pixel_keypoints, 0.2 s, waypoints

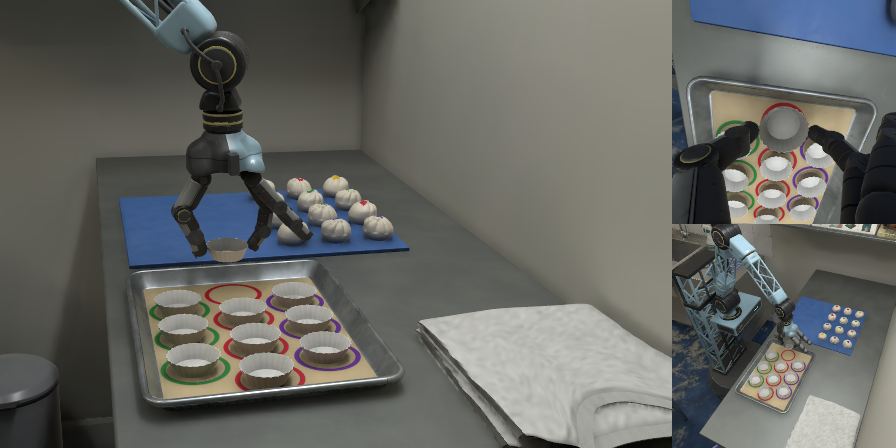R -170 25 1366, 0 95 32, 93 -11 34, 63, tips 0 -45 176, 30 121 160, 0 42 178, -30 118 163. Base. Camera 523, 3 -95 -30

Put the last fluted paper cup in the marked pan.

R394459493372575494422564492t500500500i500500499m500499500r500503497 B500500500
